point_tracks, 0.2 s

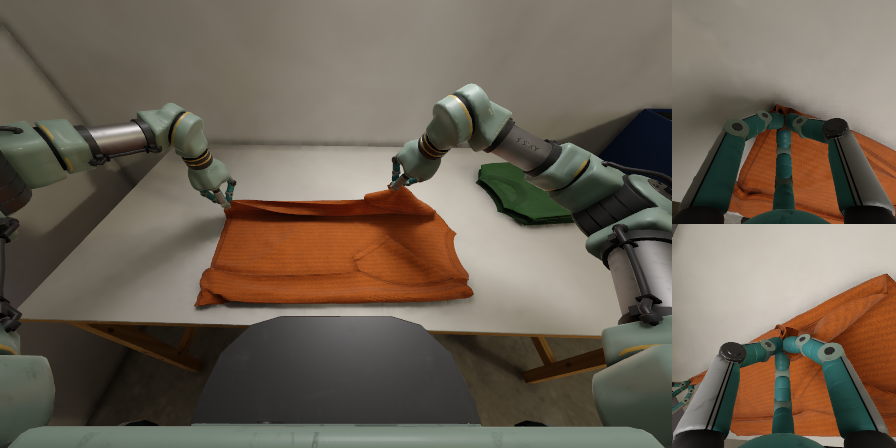R 163 -111 606, -20 30 93, 40 89 -20, 1, tips 0 -9 144, 7 3 144, -8 2 144. L -322 -65 668, 0 56 83, 50 -72 48, 2, tips 0 9 144, 7 -3 143, -9 -5 144. Base. Head 0 48. Camera 1319, 0 -67 -75
0: (421.5, 155.3, 0.494)
1: (394.8, 177.9, 0.608)
2: (398.4, 184.6, 0.604)
3: (0.000, -0.009, 0.144)
4: (0.007, 0.003, 0.144)
5: (-0.008, 0.002, 0.144)
10: (205.5, 170.1, 0.568)
11: (227.6, 198.3, 0.673)
12: (222.0, 203.4, 0.663)
13: (0.000, 0.009, 0.144)
14: (0.007, -0.003, 0.143)
15: (-0.009, -0.005, 0.144)
base: (0.000, 0.000, 0.000)
head: (0.001, 0.836)

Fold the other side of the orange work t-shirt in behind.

0: (422.9, 163.3, 0.483)
1: (394.7, 183.5, 0.598)
2: (400.7, 194.6, 0.591)
3: (0.000, 0.008, 0.133)
4: (-0.016, -0.009, 0.126)
5: (0.015, -0.009, 0.127)
10: (203.9, 172.9, 0.562)
11: (227.7, 199.3, 0.670)
12: (219.9, 206.7, 0.655)
13: (0.000, -0.008, 0.133)
14: (-0.014, 0.008, 0.127)
15: (0.014, 0.008, 0.127)
head: (-0.001, 0.836)
